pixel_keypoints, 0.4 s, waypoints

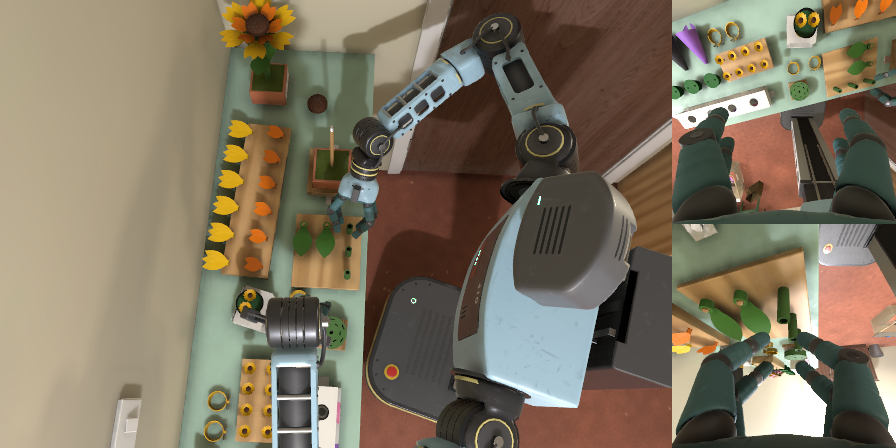R 29 4 1247, -21 82 53, 95 30 -9, 27, tips 19 -22 131, 19 21 131, -19 21 131, -19 -21 131. L -55 194 932, 0 30 95, 33 -90 28, 112, tips 19 66 131, 19 -66 131, -19 -66 131, -19 66 131. Base. Camera 1284, 0 -30 -95

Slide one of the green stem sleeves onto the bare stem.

R524436513501498512523508512t500500500i500501500m500501500r500499500 L462658500 B500500500
